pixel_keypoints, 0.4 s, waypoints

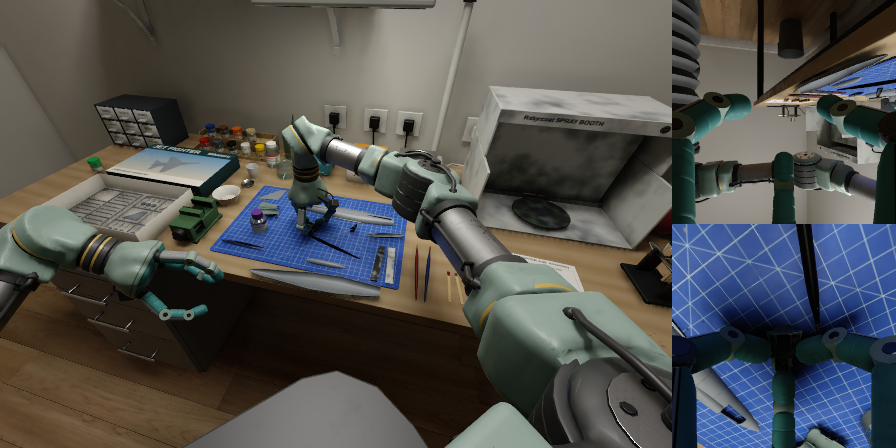R -67 5 755, 0 77 64, -97 15 -18, 22, tips 0 -19 132, 16 9 132, -16 9 132. L -226 112 506, 84 39 37, -30 -22 93, 58, tips 0 37 146, 32 -19 147, -32 -19 147. Camera 495, 0 -77 -64

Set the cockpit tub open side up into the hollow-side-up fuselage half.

R469436472478494475465497476t500500500i500499499m500500500 L299557502375579505369609495t500500500i500500500m500500500
